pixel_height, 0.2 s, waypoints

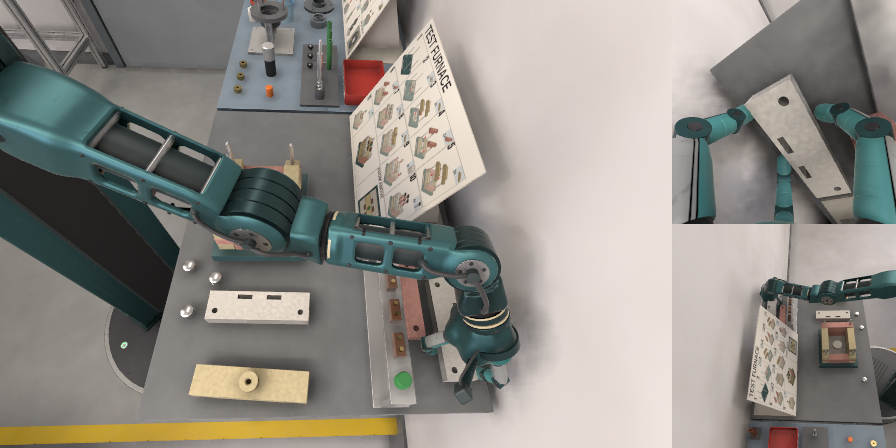R 248 584 122, 12 99 0, -52 6 85, 77, tips 0 -46 153, 41 24 152, -41 23 153. Base. Camera 605, 4 85 53, 100 -5 0

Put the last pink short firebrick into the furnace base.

R460347020500500500491t500505500i497499500m504497500 B500500500
